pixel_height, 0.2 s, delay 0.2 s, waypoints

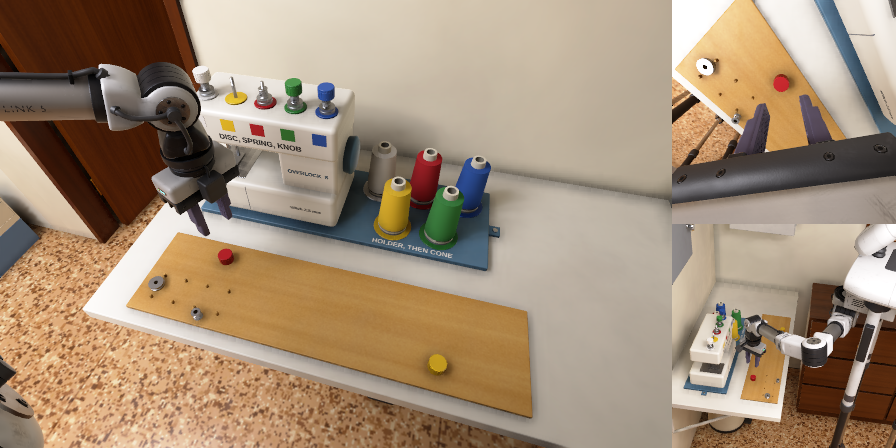R -208 471 415, -1 100 0, 64 1 77, 36. Base. Camera 588, -1 76 65, 100 1 0

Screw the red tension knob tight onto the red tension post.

R220241062500490500500 B499500500
